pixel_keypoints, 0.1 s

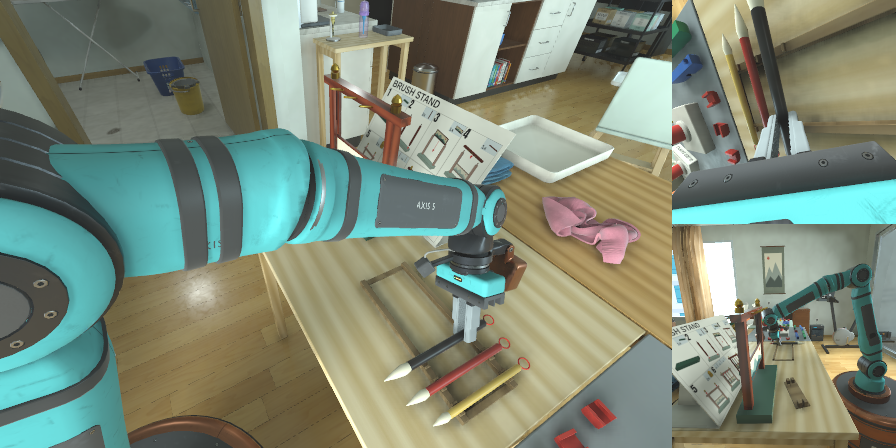R 233 194 577, 3 98 22, -42 -19 89, 14. Camera 571, -1 -74 -67

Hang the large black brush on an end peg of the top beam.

R634533448634635464626627444
